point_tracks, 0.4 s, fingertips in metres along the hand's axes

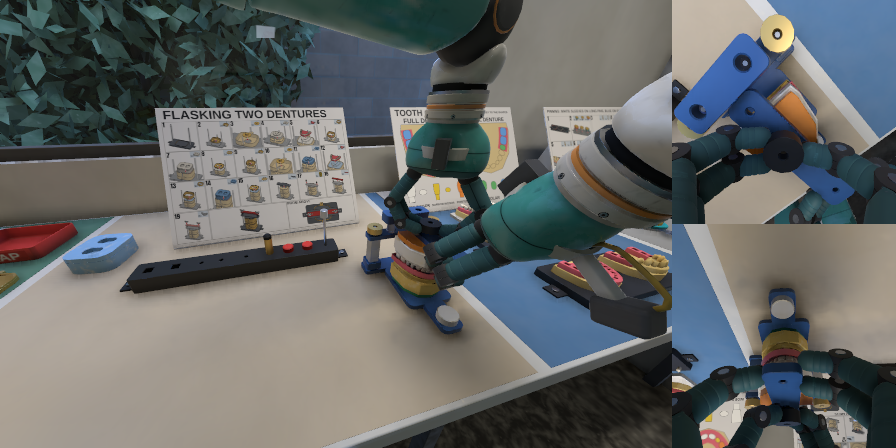R 151 54 271, -13 51 85, -97 13 -22, 25, tips 0 -23 130, 12 19 131, -12 20 131. L 133 14 322, 1 89 46, 85 23 -47, 20, tips 0 20 129, 12 -18 130, -12 -16 130. Base. Head 0 28. Camera 1071, 0 -88 -47
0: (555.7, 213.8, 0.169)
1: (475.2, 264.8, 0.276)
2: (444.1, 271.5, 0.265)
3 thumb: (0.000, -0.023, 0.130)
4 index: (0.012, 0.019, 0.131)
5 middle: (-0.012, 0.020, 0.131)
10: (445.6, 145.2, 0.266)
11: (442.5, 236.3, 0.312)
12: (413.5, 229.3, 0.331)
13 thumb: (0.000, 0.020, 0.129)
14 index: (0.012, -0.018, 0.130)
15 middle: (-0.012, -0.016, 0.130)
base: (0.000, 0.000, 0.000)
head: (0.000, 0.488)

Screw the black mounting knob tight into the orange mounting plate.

0: (556.0, 213.5, 0.169)
1: (470.4, 265.8, 0.274)
2: (449.5, 270.2, 0.267)
3 thumb: (0.000, -0.017, 0.128)
4 index: (0.012, 0.015, 0.129)
5 middle: (-0.012, 0.014, 0.129)
10: (443.7, 146.2, 0.269)
11: (430.1, 237.2, 0.314)
12: (422.4, 228.7, 0.336)
13 thumb: (0.000, 0.009, 0.123)
14 index: (0.012, -0.007, 0.125)
15 middle: (-0.012, -0.007, 0.126)
